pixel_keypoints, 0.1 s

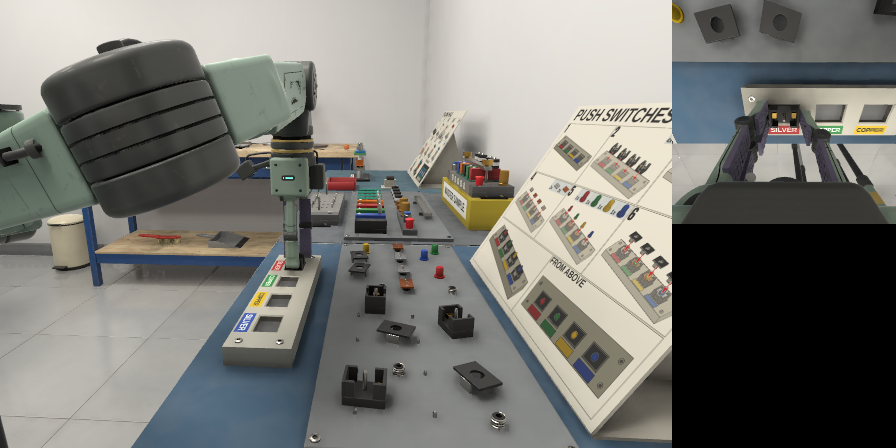R -64 42 672, 0 97 24, -7 24 -97, 40. Base. Camera 246, 0 -97 -25

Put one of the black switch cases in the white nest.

R457425500461529505455549495 B500500500
